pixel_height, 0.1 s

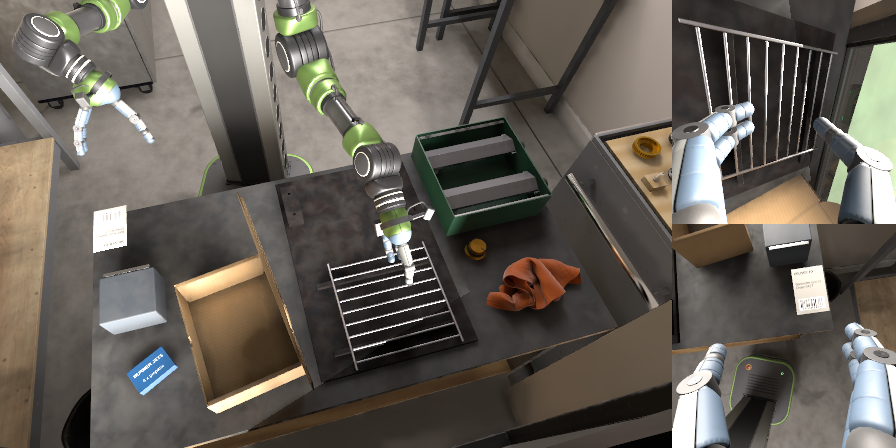R -496 763 661, 10 87 -49, -98 0 -21, 126, tips 0 -75 146, 12 74 147, -12 74 147. L 144 866 401, 21 89 -41, 21 -45 -87, 66, tips 0 42 145, 12 -41 146, -12 -41 146. Base. Camera 982, 0 86 51, 100 0 0

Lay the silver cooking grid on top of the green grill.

R114141219 L393280110498500502499t500500500i500500500m500500500 B500500500
